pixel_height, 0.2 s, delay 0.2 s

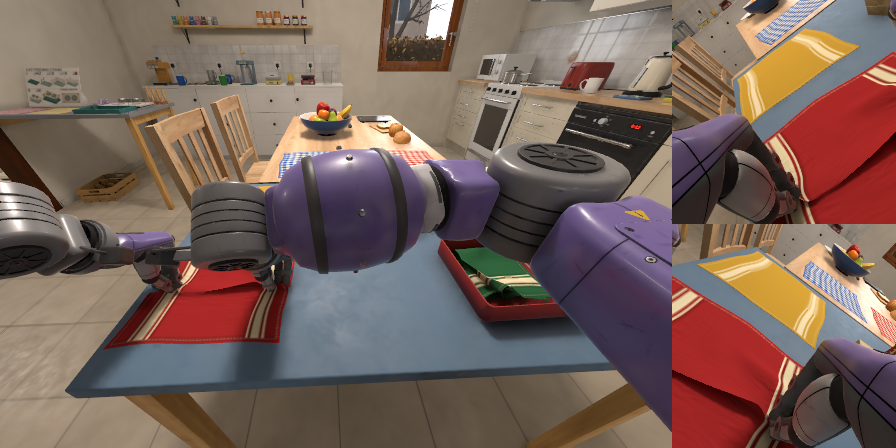R -116 320 283, 0 100 1, -3 -1 100, 0, tips 14 39 125, 20 51 126, 4 49 125, -12 47 122. L -292 321 277, 0 100 0, 3 0 -100, 0, tips 14 -41 124, 22 -48 125, 4 -44 124, -13 -47 121. Base. Camera 335, 0 57 82, 100 0 0

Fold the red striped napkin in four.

R271280013500500500500t503523490i499486494m500496498r500500500 L170282015500500500500t503481492i497513495m501502499r500500500 B500500500
